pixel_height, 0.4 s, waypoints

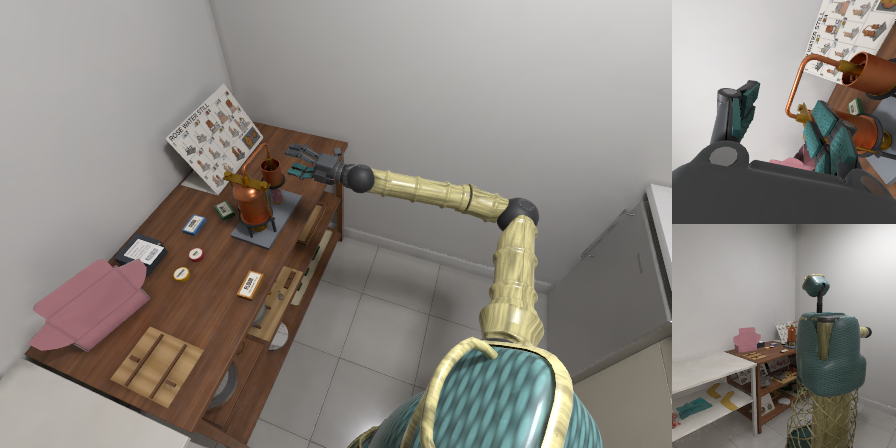R -147 745 861, -93 -1 38, -1 100 1, 70. Base. Camera 1091, -1 78 62, 100 1 0

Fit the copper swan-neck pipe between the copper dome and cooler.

R295159349500500500500 B500500500
